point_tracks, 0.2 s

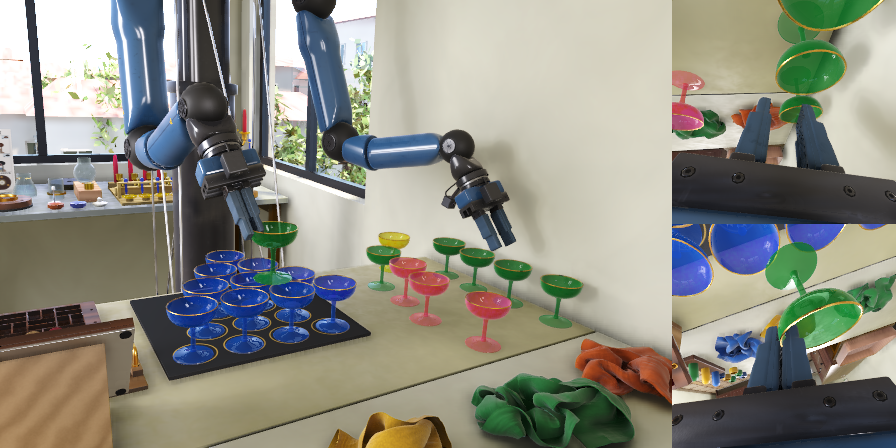R -129 8 816, 39 90 -21, 86 -27 44, 6. L 341 36 1091, 36 90 -23, 88 -25 39, 28. Base. Camera 1070, 4 -97 -24
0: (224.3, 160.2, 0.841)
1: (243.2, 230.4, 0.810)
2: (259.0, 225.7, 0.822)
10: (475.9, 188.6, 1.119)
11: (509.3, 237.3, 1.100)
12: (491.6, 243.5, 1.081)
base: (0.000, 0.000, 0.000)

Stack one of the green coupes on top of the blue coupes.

0: (191.9, 156.3, 0.840)
1: (211.1, 226.0, 0.810)
2: (223.8, 222.4, 0.819)
10: (475.9, 188.6, 1.119)
11: (509.3, 237.3, 1.100)
12: (491.5, 243.5, 1.082)
